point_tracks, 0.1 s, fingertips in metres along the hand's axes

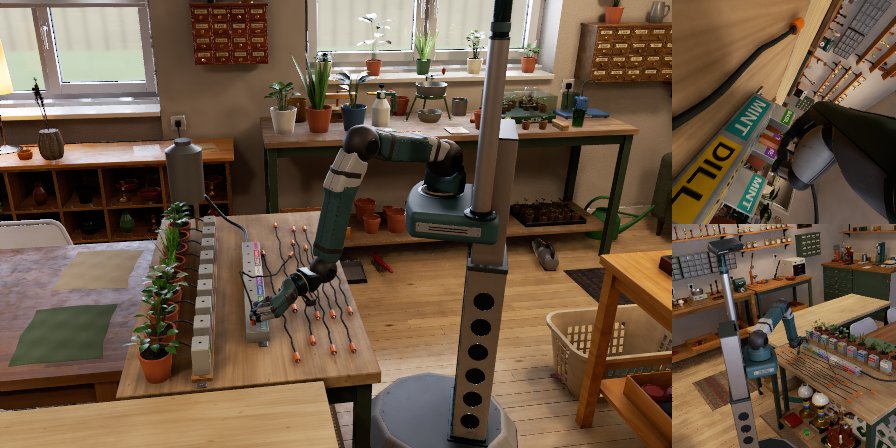R -229 235 1589, -95 27 12, -2 36 -93, 0, tips 17 37 106, 19 52 108, 6 45 63. Base. Camera 909, 1 -92 -39
0: (290.9, 300.9, 1.574)
1: (248.1, 310.8, 1.598)
2: (247.0, 314.6, 1.579)
3 thumb: (0.017, 0.037, 0.106)
4 index: (0.019, 0.052, 0.108)
5 middle: (0.006, 0.045, 0.063)
base: (0.000, 0.000, 0.000)

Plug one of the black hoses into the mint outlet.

0: (291.4, 304.8, 1.581)
1: (248.9, 314.7, 1.605)
2: (247.7, 318.6, 1.586)
3 thumb: (0.019, 0.049, 0.100)
4 index: (0.022, 0.040, 0.100)
